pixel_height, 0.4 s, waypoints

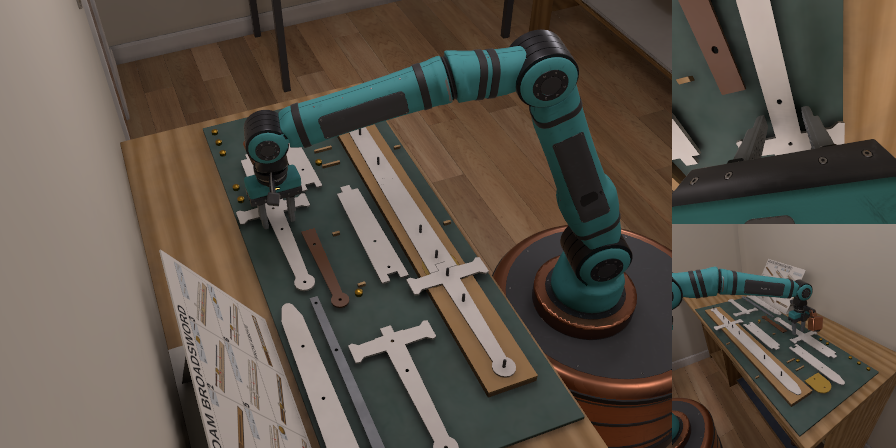R -187 1135 1173, 0 100 0, -94 0 -34, 49. Base. Camera 1167, -4 70 71, 100 5 0

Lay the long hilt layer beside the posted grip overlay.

R277218031500500500477
